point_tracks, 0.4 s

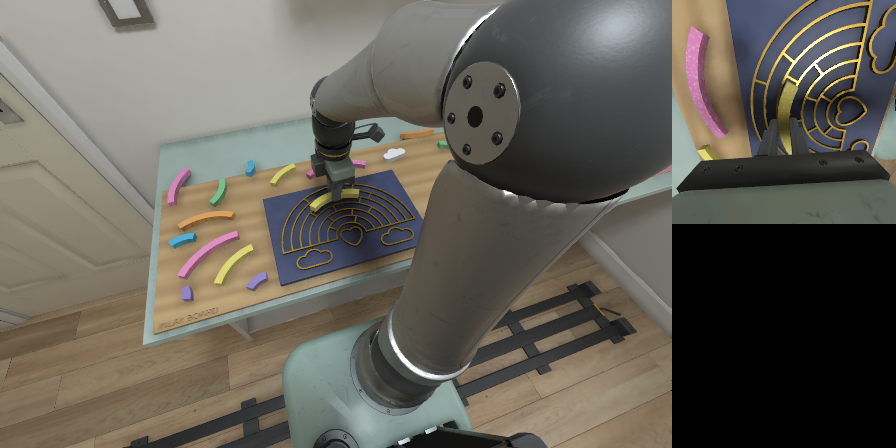R -4 -74 625, 0 57 82, 36 76 -53, 15. Base. Head -17 55. Camera 1333, 0 -57 -82
0: (332.9, 150.3, 0.527)
1: (330.7, 185.9, 0.635)
2: (336.1, 196.6, 0.616)
base: (0.000, 0.000, 0.000)
head: (-0.300, 0.963)

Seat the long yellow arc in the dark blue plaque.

0: (334.3, 157.1, 0.542)
1: (333.0, 193.0, 0.646)
2: (335.9, 199.0, 0.635)
head: (-0.302, 0.963)
